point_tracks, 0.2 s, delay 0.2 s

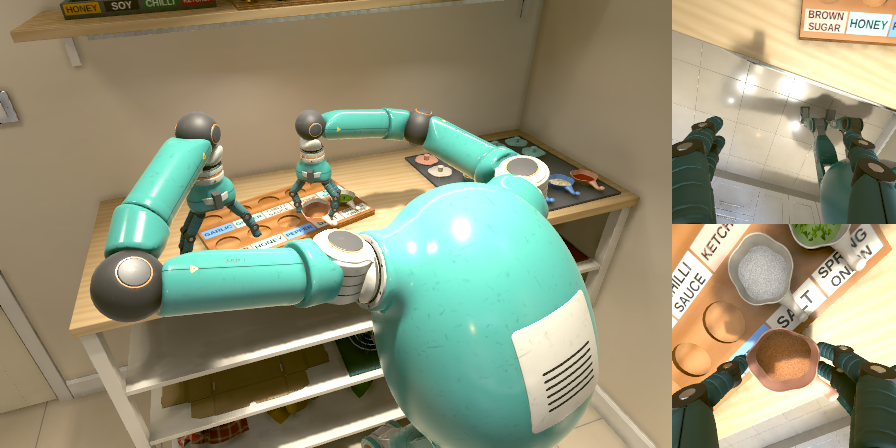R -52 -41 1201, 4 83 56, 99 5 -15, 71, tips 0 -47 146, 12 42 146, -12 41 146. L -229 39 898, 3 83 56, 84 -33 44, 126, tips 0 75 145, 12 -74 147, -12 -74 147. Base. Camera 1578, -4 -83 -56
0: (312.4, 167.3, 1.134)
1: (298.8, 206.7, 1.208)
2: (332.2, 208.4, 1.195)
3: (0.000, -0.047, 0.146)
4: (0.012, 0.042, 0.146)
5: (-0.012, 0.041, 0.146)
10: (209.5, 190.1, 0.831)
11: (254.2, 230.1, 0.930)
12: (184.8, 255.4, 0.866)
13: (0.000, 0.075, 0.145)
14: (0.012, -0.074, 0.147)
15: (-0.012, -0.074, 0.147)
base: (0.000, 0.000, 0.000)

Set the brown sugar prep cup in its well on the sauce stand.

0: (312.3, 167.3, 1.134)
1: (301.5, 206.9, 1.207)
2: (329.4, 208.2, 1.195)
3: (0.000, -0.040, 0.146)
4: (0.012, 0.036, 0.146)
5: (-0.012, 0.036, 0.146)
10: (209.2, 190.3, 0.831)
11: (254.0, 230.3, 0.930)
12: (184.6, 255.6, 0.866)
base: (0.014, 0.059, -0.024)
